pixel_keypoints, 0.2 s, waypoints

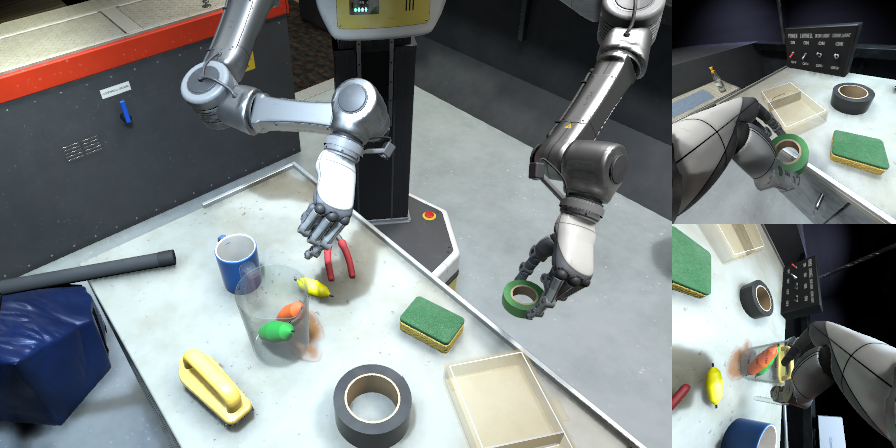R -43 27 933, -52 69 50, 11 64 -76, 22, tips 14 24 134, 16 78 135, 6 47 80, -11 44 72. L 310 116 913, -43 69 58, -3 -65 76, 40, tips 12 -11 134, 17 -86 135, 7 -48 67, -11 -46 60. Camera 796, -5 -75 -66

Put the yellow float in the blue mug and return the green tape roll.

R517510533486550552478571560t500500500i500500500m500500500r500500500 L736530500684589494692620506t504485499i500514498m500500501r500500500
